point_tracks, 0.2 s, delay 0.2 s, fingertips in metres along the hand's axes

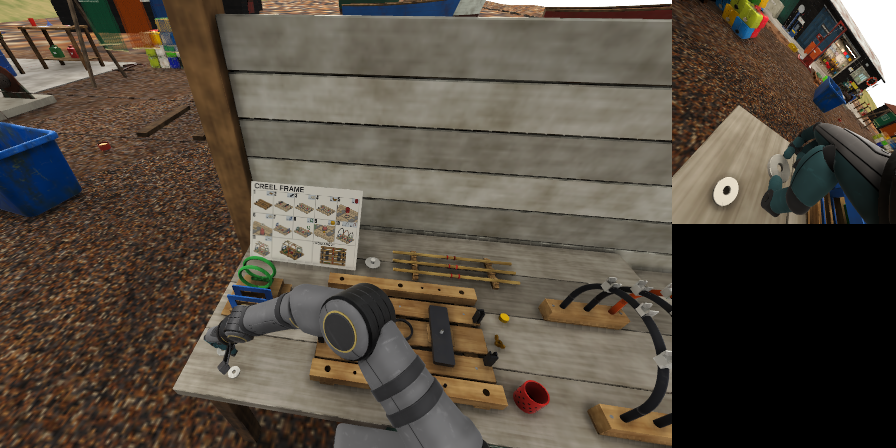R -302 337 736, 0 76 65, -92 -25 30, 16, tips 14 18 90, 14 58 92, 5 37 56. Base. Camera 812, 0 -76 -65
0: (208.9, 325.6, 0.657)
1: (227.9, 351.2, 0.730)
2: (217.1, 345.9, 0.741)
3 thumb: (0.014, 0.018, 0.090)
4 index: (0.014, 0.058, 0.092)
5 middle: (0.005, 0.037, 0.056)
base: (0.000, 0.000, 0.000)

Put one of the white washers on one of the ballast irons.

0: (261.6, 311.7, 0.674)
1: (272.9, 336.7, 0.750)
2: (265.8, 334.8, 0.755)
3 thumb: (0.014, 0.022, 0.089)
4 index: (0.015, 0.053, 0.090)
5 middle: (0.005, 0.038, 0.054)
